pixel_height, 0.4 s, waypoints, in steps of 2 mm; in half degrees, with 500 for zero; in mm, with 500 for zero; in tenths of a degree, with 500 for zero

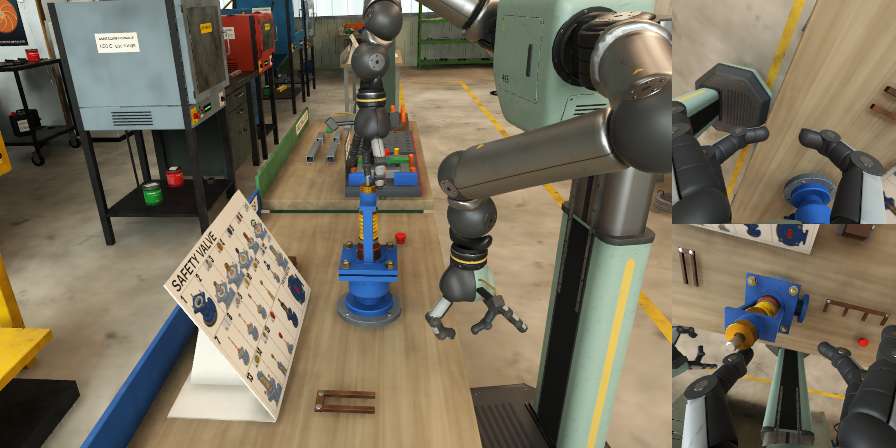R 66 353 1042, 1 100 -8, -20 8 98, 75, tips 0 -46 146, 23 102 129, 0 47 147, -23 102 130. L 205 558 755, 0 100 0, -97 0 -23, 30, tips 0 25 129, 23 -102 129, 0 -23 131, -23 -102 129. Base. Camera 1434, -2 40 91, 100 4 0

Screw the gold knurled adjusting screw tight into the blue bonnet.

R366180540500497500508t500493499i500500500m500500500r500502499 L461334438500500500501t500501500i500500500m500500500r500501501 B500500500
